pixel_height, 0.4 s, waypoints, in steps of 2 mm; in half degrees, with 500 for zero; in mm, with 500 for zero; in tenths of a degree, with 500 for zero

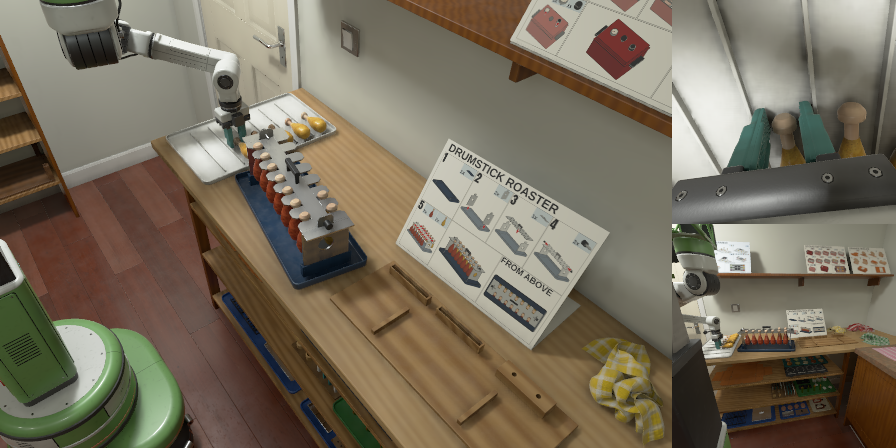R -316 987 1437, 0 100 0, 81 0 58, 33. Base. Camera 1905, 0 68 73, 100 0 0

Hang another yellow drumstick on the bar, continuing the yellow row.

R236140459500500500490 B500500500
